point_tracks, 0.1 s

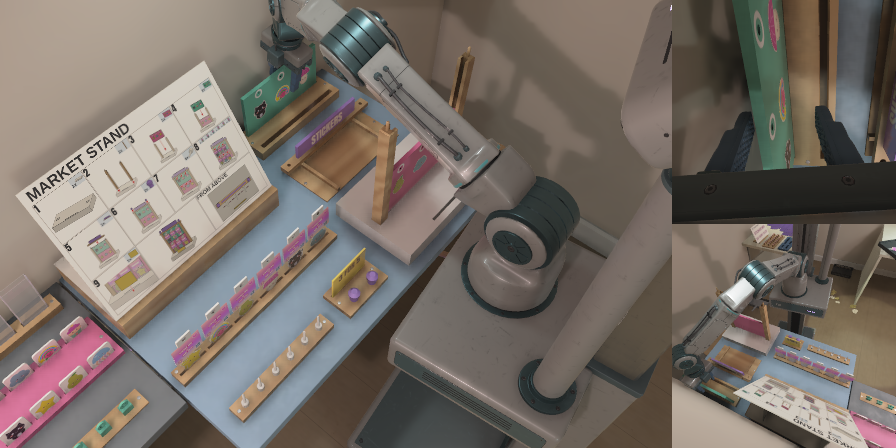R -117 -330 1552, -12 48 87, 75 62 -24, 52. Base. Camera 1218, 1 -57 -83
0: (286.1, 39.2, 1.448)
1: (271.6, 68.1, 1.561)
2: (294.9, 86.1, 1.543)
base: (0.000, 0.000, 0.000)

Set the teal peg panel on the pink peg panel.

0: (286.5, 39.3, 1.448)
1: (278.4, 73.0, 1.556)
2: (288.8, 81.1, 1.548)
